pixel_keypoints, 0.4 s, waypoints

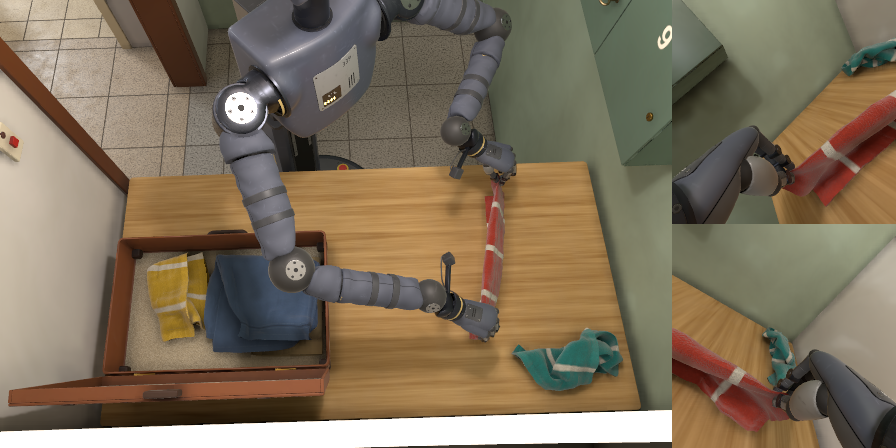R 360 238 1272, 28 41 87, 92 14 -37, 0, tips 16 39 125, 22 53 127, 1 51 126, -12 47 121, -28 49 109. L 439 -120 1400, 28 41 87, -92 -14 36, 0, tips 14 -39 125, 22 -53 126, 4 -52 126, -12 -47 122, -28 -49 109. Base. Camera 1402, -2 -35 -94

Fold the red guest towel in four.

R628623517628641515636644515t506548471i495470485m504486492r500500500l500500500 L647400517645433515653434515t507452470i496530485m501513492r500499500l500500500 B500500500
